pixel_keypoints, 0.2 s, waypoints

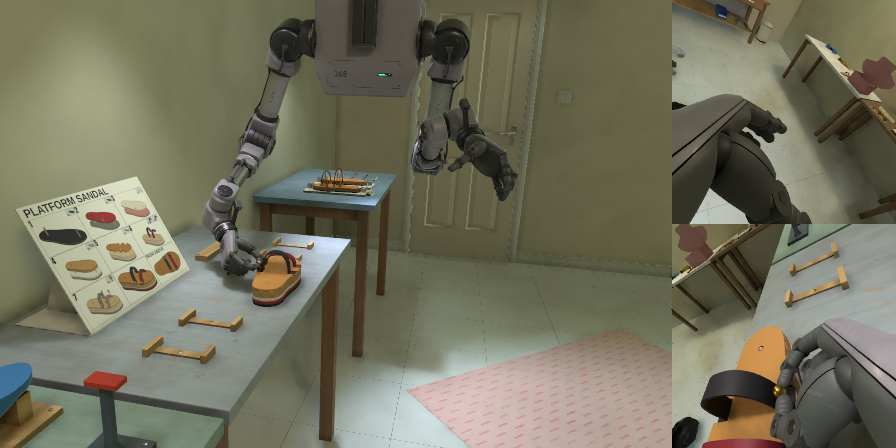R -201 116 1370, 85 53 -2, -31 46 -83, 0, tips 15 35 108, 22 55 110, 5 44 67, -12 42 59, -28 39 53. L 304 -103 1090, -48 62 -62, -88 -33 35, 96, tips 15 12 123, 26 -105 124, 5 -106 125, -16 -106 122, -40 -102 103. Base. Camera 526, 3 -97 -26

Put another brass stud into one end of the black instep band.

R386530501427560502422568497t501502499i500498499m500500501r500499501l500500500 L658381500616414500669438500 B500500500
